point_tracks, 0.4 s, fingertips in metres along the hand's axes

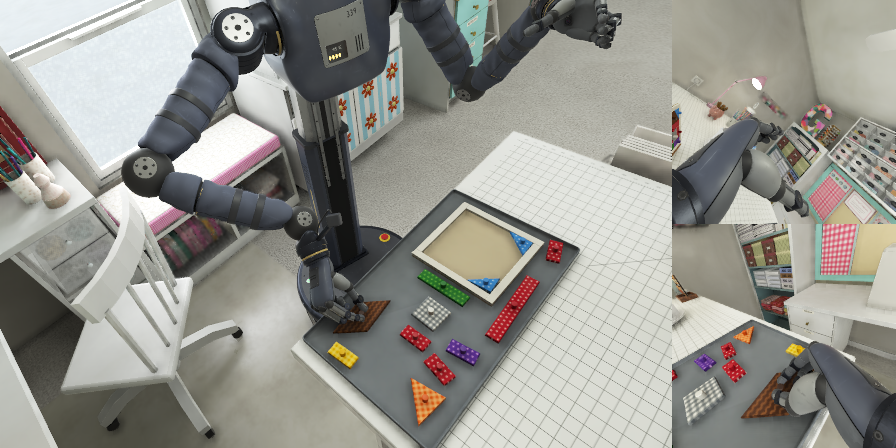R 49 183 871, 76 58 29, -33 73 -60, 1, tips 16 33 124, 16 55 126, 7 44 71, -10 40 63, -21 39 57. L 387 -333 717, -66 59 -47, -68 -20 70, 96, tips 15 12 123, 21 -106 124, 4 -106 125, -13 -107 122, -28 -104 102. Camera 794, -14 -66 -74
0: (313.5, 280.6, 0.836)
1: (360.3, 307.7, 0.878)
2: (357.3, 316.7, 0.865)
3 thumb: (0.016, 0.033, 0.124)
4 index: (0.016, 0.055, 0.126)
5 middle: (0.007, 0.044, 0.071)
6 ring: (-0.010, 0.040, 0.063)
7 little: (-0.021, 0.039, 0.057)
10: (590.6, 1.5, 0.774)
11: (529.7, 30.0, 0.758)
12: (602.9, 21.1, 0.677)
13 thumb: (0.015, 0.012, 0.123)
14 index: (0.021, -0.106, 0.124)
15 middle: (0.004, -0.106, 0.125)
16 ring: (-0.013, -0.107, 0.122)
17 little: (-0.028, -0.104, 0.102)

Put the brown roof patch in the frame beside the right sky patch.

0: (312.6, 276.8, 0.826)
1: (359.9, 304.8, 0.867)
2: (357.0, 313.3, 0.855)
3 thumb: (0.016, 0.037, 0.124)
4 index: (0.017, 0.051, 0.124)
5 middle: (0.007, 0.044, 0.069)
6 ring: (-0.010, 0.041, 0.062)
7 little: (-0.021, 0.040, 0.055)
10: (590.8, 1.5, 0.774)
11: (529.8, 30.0, 0.758)
12: (603.1, 21.2, 0.677)
